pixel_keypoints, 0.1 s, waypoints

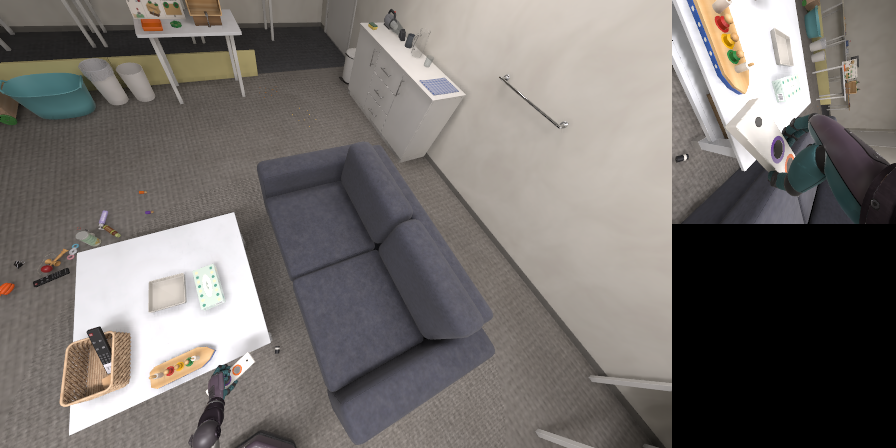R -439 635 935, 28 14 95, -71 -64 30, 46, tips 16 17 124, 24 78 125, 7 77 125, -10 43 56, -22 42 51. Base. Camera 1864, 16 -47 -87

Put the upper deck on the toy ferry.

R347736514376723514371706510t502535490i499486497m499480493r499500500l501499501 B500500500
